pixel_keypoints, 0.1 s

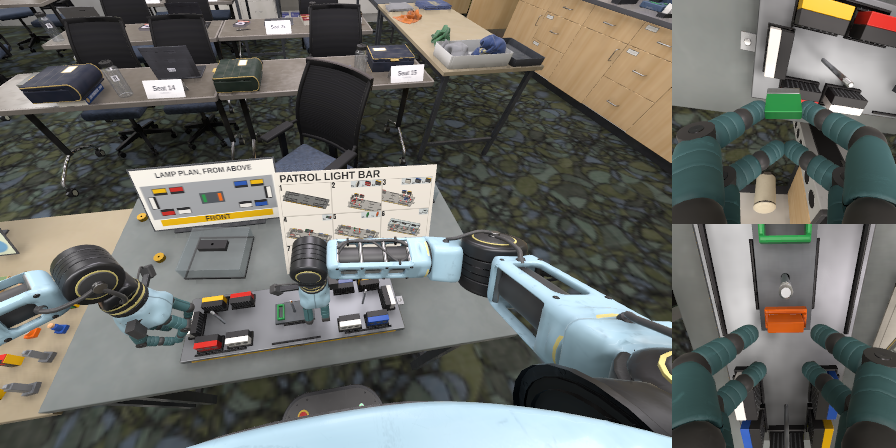R -48 199 618, 0 61 79, -14 -79 60, 42, tips 19 -28 131, 19 30 131, -19 24 130, -19 -24 130. L -333 223 515, 10 69 72, 94 -30 16, 23, tips 19 19 131, 19 -21 131, -19 -6 126, -19 7 126. Base. Camera 1532, 0 -61 -79

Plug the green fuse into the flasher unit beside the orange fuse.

R494573453496624463493591458t500500500i500499500m500503501r500497501 L343591478374637474361632494t500489496i500517494m500502499r500497499 B500500500
